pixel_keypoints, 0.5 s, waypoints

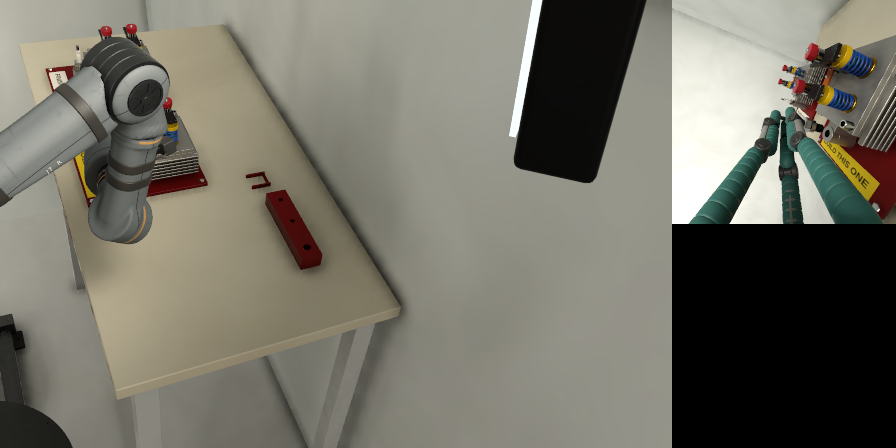R -405 -201 1269, -27 -64 71, 79 27 55, 10. Base. Camera 1808, 15 -70 -70

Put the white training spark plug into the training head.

R273404523266339518276345514 B500500500
